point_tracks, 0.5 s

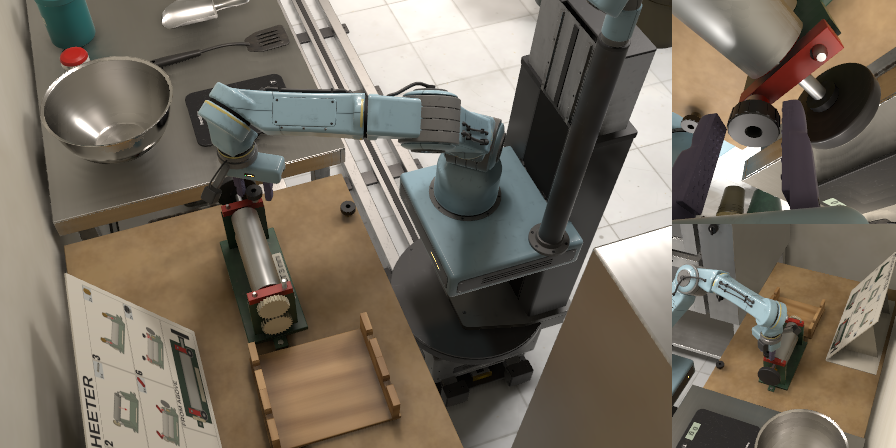R -166 -62 1378, 3 61 79, -97 -16 16, 41. Camera 1197, -2 -61 -79
0: (234.8, 142.6, 1.283)
1: (259.3, 191.2, 1.373)
2: (227.5, 186.1, 1.382)

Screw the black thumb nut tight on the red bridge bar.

0: (238.6, 150.2, 1.271)
1: (257.4, 185.6, 1.381)
2: (236.1, 206.9, 1.351)
